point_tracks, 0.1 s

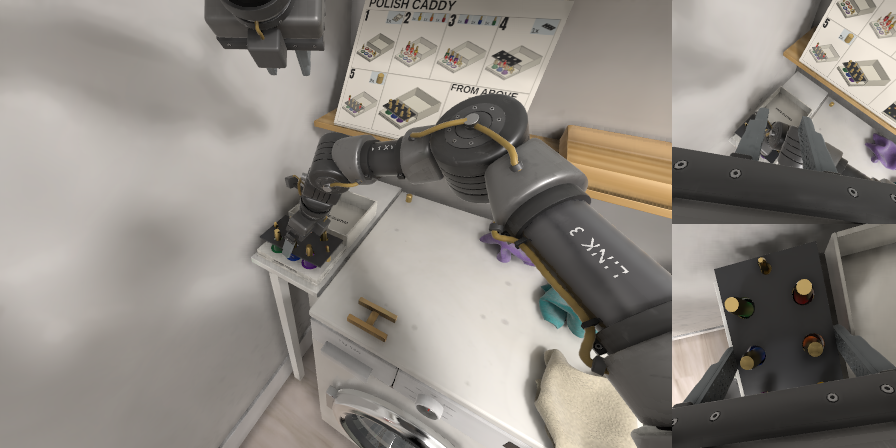R -90 38 720, -32 57 76, 53 -56 64, 104. L -64 -216 380, 4 -4 100, 100 4 -4, 35. Base. Head -3 41. Camera 557, 0 -75 -66
0: (311.6, 209.7, 0.629)
1: (284.1, 253.0, 0.681)
2: (313.8, 224.3, 0.760)
10: (260.8, -4.9, 0.260)
11: (307.7, 63.5, 0.379)
12: (267.4, 62.7, 0.381)
base: (0.000, 0.000, 0.000)
head: (-0.052, 0.720)

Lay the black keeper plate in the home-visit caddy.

0: (312.0, 210.0, 0.630)
1: (283.7, 254.1, 0.680)
2: (314.8, 224.0, 0.762)
10: (260.8, -5.0, 0.260)
11: (307.7, 63.5, 0.379)
12: (267.4, 62.7, 0.381)
head: (-0.051, 0.719)
